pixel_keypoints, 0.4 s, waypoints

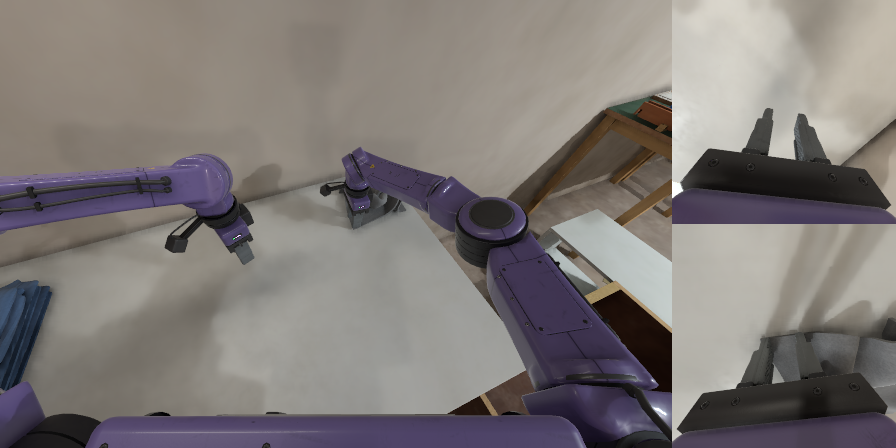R 58 -16 791, 0 62 79, -26 -76 60, 33. L -209 61 557, 0 62 78, -66 -59 47, 32. Base. Head 0 52. Camera 1426, 0 -62 -78

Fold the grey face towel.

R519451504519499507515485500 L388488501401528500413551501 B500500500 E500500
